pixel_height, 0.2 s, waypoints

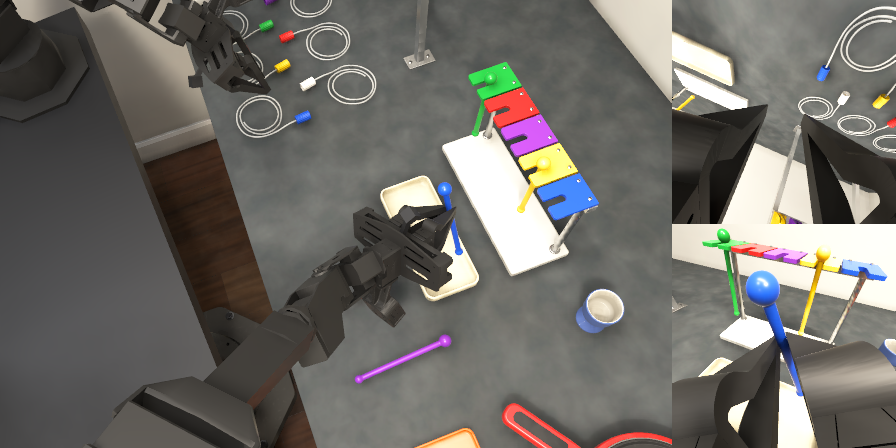R 93 690 342, 74 31 60, 67 -33 -66, 7. L -163 654 557, 54 84 4, -38 20 90, 31. Camera 831, -7 90 43, 100 8 0

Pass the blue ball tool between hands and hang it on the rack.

R486222144517519511493 L260078176501500500499
